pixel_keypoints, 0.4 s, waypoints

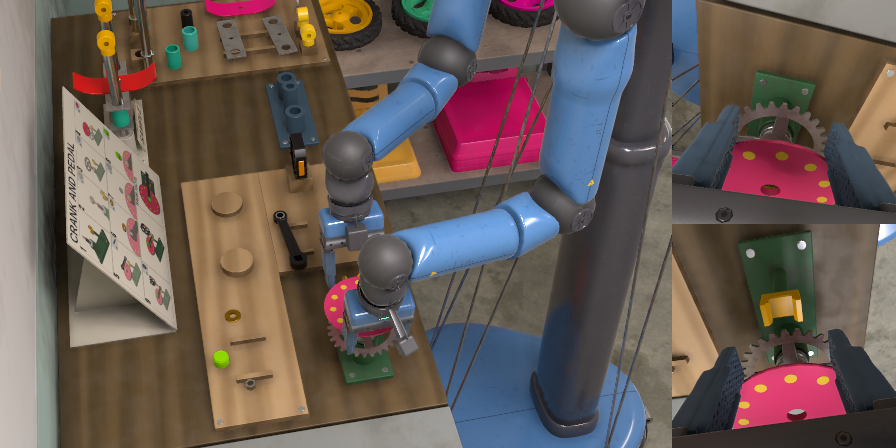R 29 82 1812, 5 83 56, 97 -17 16, 68. L 59 174 1719, -4 55 83, -97 17 -15, 68. Base. Camera 2295, -1 -71 -71

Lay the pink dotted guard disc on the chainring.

R514487501493587501542573501 L543613503511678503563662503 B500499500
